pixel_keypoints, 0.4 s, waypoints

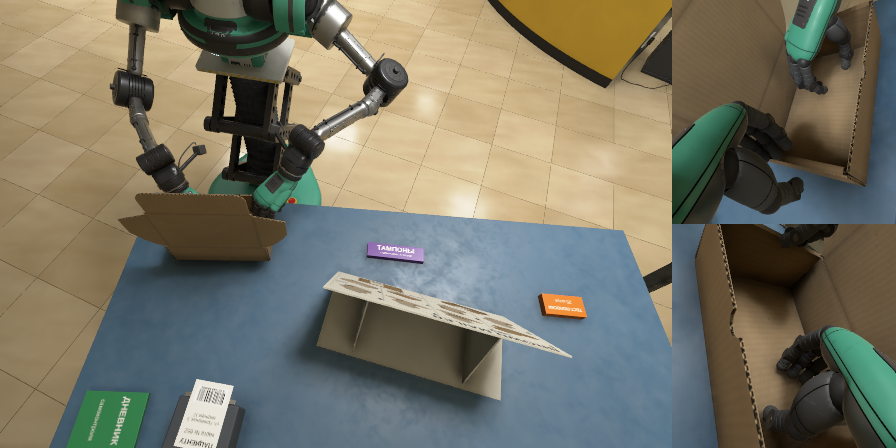R -339 11 954, -7 56 82, 77 56 -32, 41, tips 15 19 124, 21 75 125, 4 74 125, -12 75 121, -28 77 109. L -166 -29 903, -6 55 83, 77 -51 39, 30, tips 15 -24 124, 21 -71 125, 4 -67 123, -13 -71 122, -28 -73 109. Base. Camera 1631, 4 -52 -85

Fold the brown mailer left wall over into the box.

R357444454360477461377500458t499498501i500496500m500499500l500500500 L432426485446461491428480488t501500500i500500500m500487507r499501499l500499500 B500500500
